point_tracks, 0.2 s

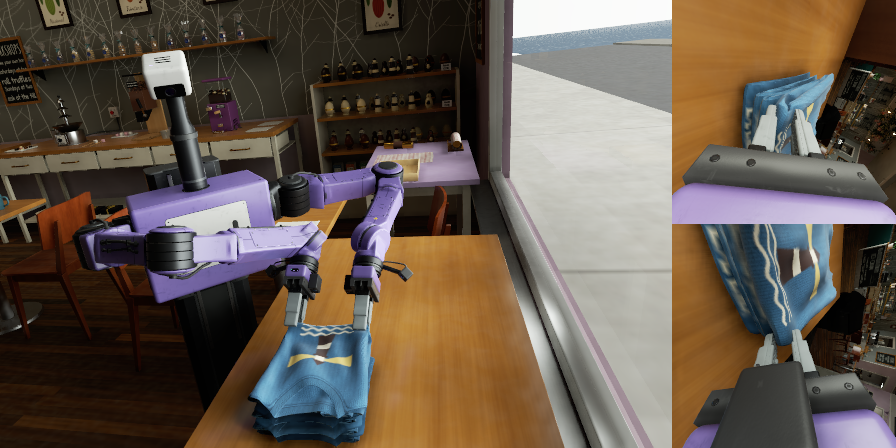R -94 221 1011, -13 87 -48, -25 -50 -83, 24. L 54 219 968, -13 87 -48, -24 -50 -83, 24. Base. Camera 1444, -11 -93 -35
0: (301.4, 272.6, 1.069)
1: (295.8, 325.3, 1.030)
2: (289.4, 319.0, 0.993)
10: (365.8, 274.1, 1.026)
11: (358.2, 322.6, 0.950)
12: (362.3, 329.1, 0.987)
base: (0.000, 0.000, 0.000)

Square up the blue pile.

0: (302.2, 268.4, 1.077)
1: (296.7, 320.6, 1.038)
2: (290.3, 314.2, 1.001)
10: (366.0, 269.0, 1.034)
11: (358.7, 317.2, 0.959)
12: (362.7, 323.5, 0.995)
